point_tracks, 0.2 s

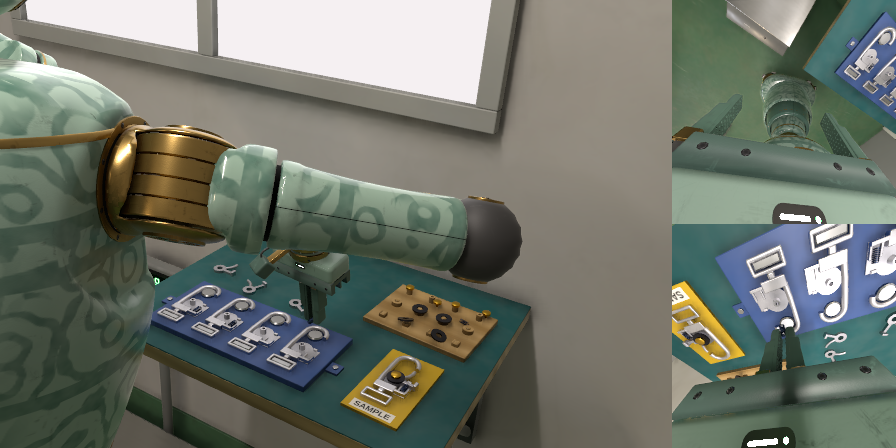R -33 139 1028, 4 84 54, -80 -29 53, 7. L -440 -16 986, -6 90 42, 98 14 -16, 110. Camera 629, 6 -90 -42
0: (308.8, 249.1, 0.964)
1: (320.5, 315.2, 1.021)
2: (307.1, 308.9, 1.035)
10: (31.0, 135.8, 0.936)
11: (81.5, 218.5, 0.976)
12: (2.9, 206.8, 0.996)

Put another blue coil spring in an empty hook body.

0: (276.7, 252.1, 0.961)
1: (289.8, 317.4, 1.020)
2: (275.9, 311.7, 1.033)
10: (31.0, 135.8, 0.936)
11: (81.5, 218.5, 0.977)
12: (2.9, 206.8, 0.997)
